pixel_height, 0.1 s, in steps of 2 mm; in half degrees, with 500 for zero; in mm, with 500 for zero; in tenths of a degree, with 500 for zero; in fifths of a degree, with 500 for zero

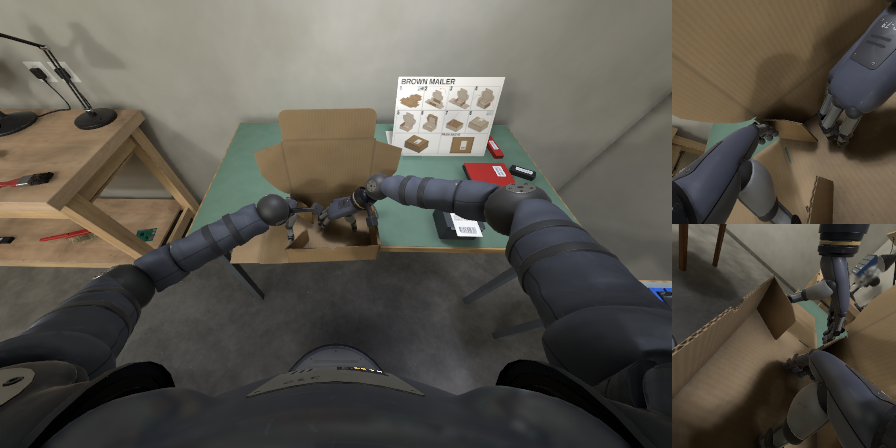R 8 641 432, -3 100 1, -100 -3 4, 96, tips 15 -8 123, 21 102 125, 4 103 125, -12 102 122, -27 100 104. L -139 604 419, 0 100 -5, 8 -5 -100, 96, tips 14 28 114, 19 -120 115, 4 -120 116, -13 -121 113, -28 -115 94. Base. Head 0 55. Camera 1477, 0 82 57, 100 0 0

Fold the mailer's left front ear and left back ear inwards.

R338230409498500497498t501504501i500500501m496504501r500500500l500502500 L298224435503502500500t501515481i502480480m500490492r500491492l497491491 B500500500
